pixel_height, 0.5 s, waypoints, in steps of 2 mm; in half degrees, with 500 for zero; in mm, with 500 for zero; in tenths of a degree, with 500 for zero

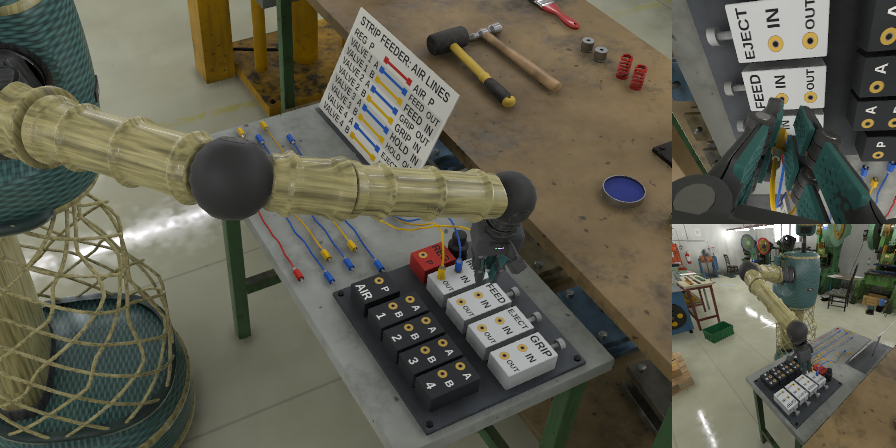R 281 1159 1110, -2 97 24, -100 0 -9, 14. Base. Camera 2052, 0 69 73, 100 0 0

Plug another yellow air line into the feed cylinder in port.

R483284423503500501486 B500500500
